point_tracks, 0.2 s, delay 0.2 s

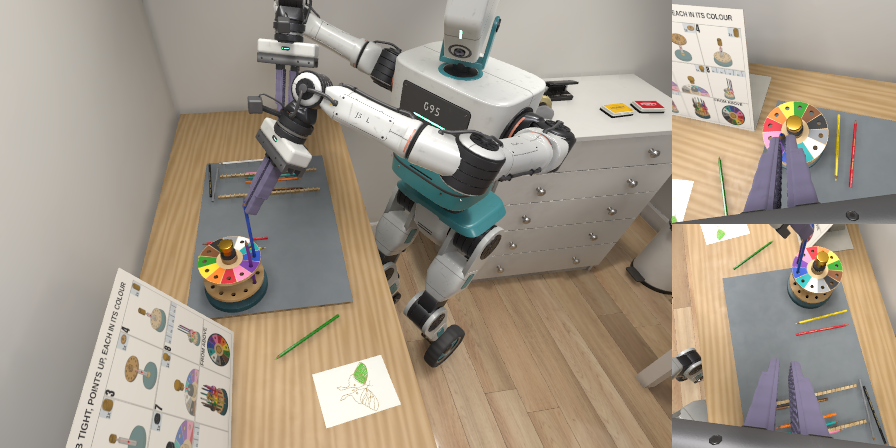R -119 -251 920, -9 91 40, -98 -15 11, 13. L -171 -36 783, -51 77 39, -49 -63 61, 7. Base. Camera 1640, 2 -70 -71
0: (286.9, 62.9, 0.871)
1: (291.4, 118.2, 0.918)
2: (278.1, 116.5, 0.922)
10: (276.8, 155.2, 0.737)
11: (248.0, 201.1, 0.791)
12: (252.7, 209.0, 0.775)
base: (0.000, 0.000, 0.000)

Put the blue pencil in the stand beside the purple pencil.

10: (277.0, 157.1, 0.740)
11: (248.8, 203.6, 0.793)
12: (252.4, 209.6, 0.780)
